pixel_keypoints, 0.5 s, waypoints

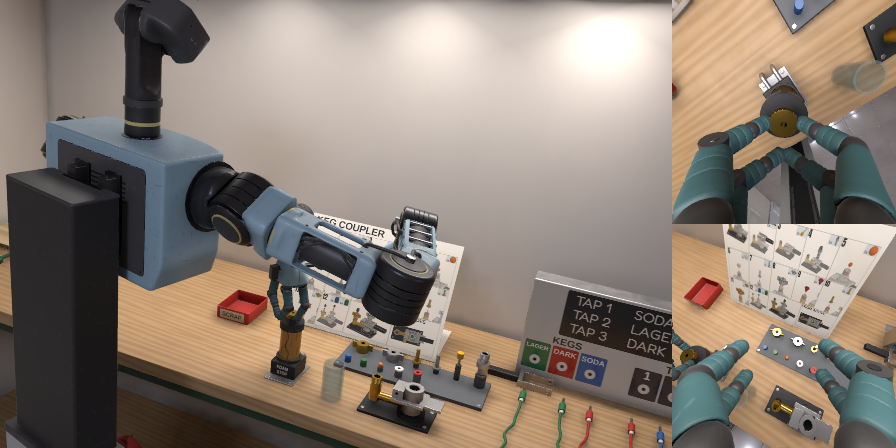R 128 116 1531, -13 50 86, 99 8 10, 72, tips 19 -44 131, 19 44 131, -19 44 131, -19 -44 131. L -112 201 1571, -11 94 33, 53 34 -78, 23, tips 19 19 130, 19 -20 130, -19 -5 126, -19 5 126. Base. Camera 1730, 11 -94 -33

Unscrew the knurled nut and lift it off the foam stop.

R568539500535575500579579500t500500499i500500500m500500500r500500500 L455560498459641496442625501t500512501i500489501m500482504r500518504 B500500500
